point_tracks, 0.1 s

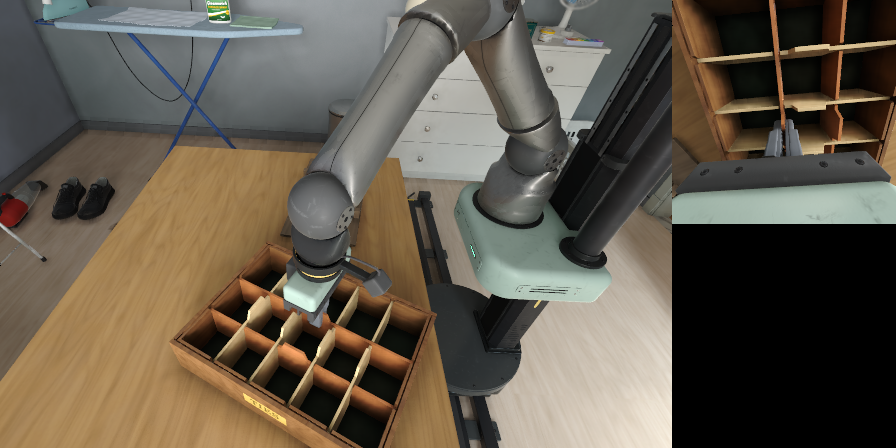R -29 145 551, -5 74 67, -46 57 -68, 3. Camera 547, 5 -74 -67
0: (318.3, 264.3, 0.471)
1: (320.5, 309.3, 0.559)
2: (313.2, 320.5, 0.543)

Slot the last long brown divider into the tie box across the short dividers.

0: (318.4, 265.3, 0.473)
1: (320.1, 310.7, 0.560)
2: (313.7, 320.4, 0.546)
